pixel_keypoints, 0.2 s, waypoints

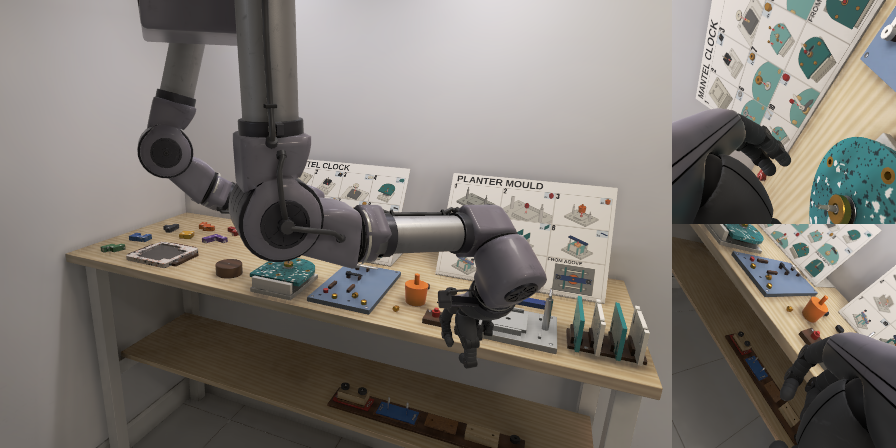R 202 216 786, -4 95 30, -6 -30 95, 20, tips 15 22 108, 23 71 110, 5 43 74, -11 40 66, -27 38 59. L -123 55 1235, -49 70 51, -26 44 -86, 70, tips 15 -7 124, 25 -91 126, 5 -92 126, -11 -40 66, -27 -38 59. Base. Camera 511, 2 -96 -28

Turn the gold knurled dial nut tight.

R629594500624703503617684497t500500500i500500500m500500500r500500500l500500500 L473477504450540506455519493t500489500i499511500m500511500r500500499l500500499 B500500500
